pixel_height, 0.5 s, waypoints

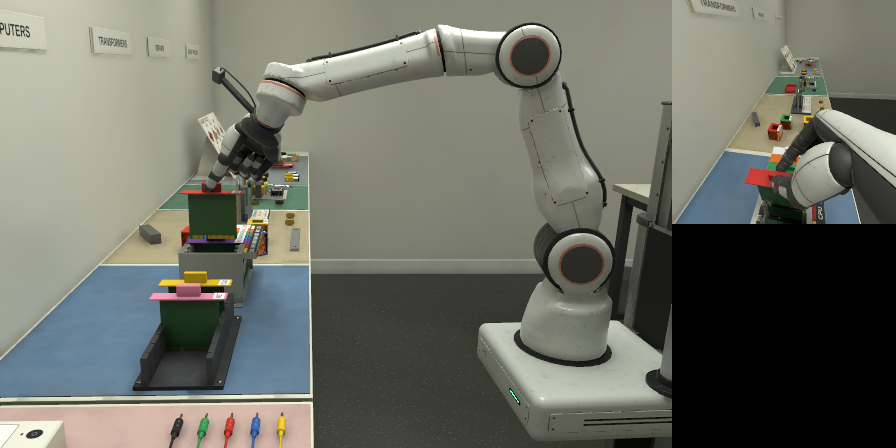R -252 235 1212, -60 80 4, 7 1 100, 0, tips 21 53 176, 23 79 178, 10 64 90, -14 60 80, -31 59 73. Camera 492, 0 26 97, 100 -2 0

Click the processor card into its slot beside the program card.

R213184249502500501500t501514495i502487495m500499500r500500500l501500501
